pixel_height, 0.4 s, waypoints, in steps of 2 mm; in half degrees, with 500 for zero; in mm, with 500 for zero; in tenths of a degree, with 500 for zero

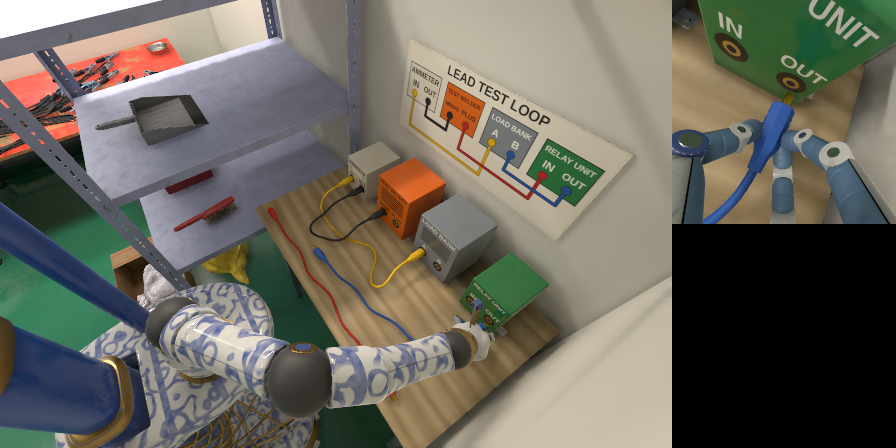R 332 845 260, 54 78 33, 53 0 -85, 10, tips 0 -30 146, 4 2 147, -5 2 147. Base. Camera 1708, -4 79 61, 100 5 0

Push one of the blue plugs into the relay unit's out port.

R477336431500499500531t500535481i461478455m540478455 B500500500
